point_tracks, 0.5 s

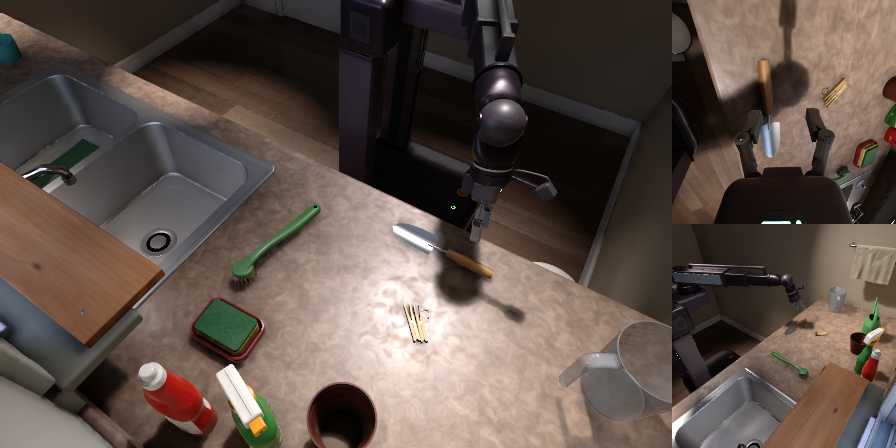R 259 11 787, -2 88 48, -50 41 -76, 48. Camera 748, 0 -60 -80
0: (491.2, 166.5, 0.729)
1: (483.2, 221.4, 0.813)
2: (473.8, 237.1, 0.761)

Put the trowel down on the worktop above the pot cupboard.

0: (493.0, 162.5, 0.721)
1: (484.6, 218.1, 0.805)
2: (475.1, 234.0, 0.753)
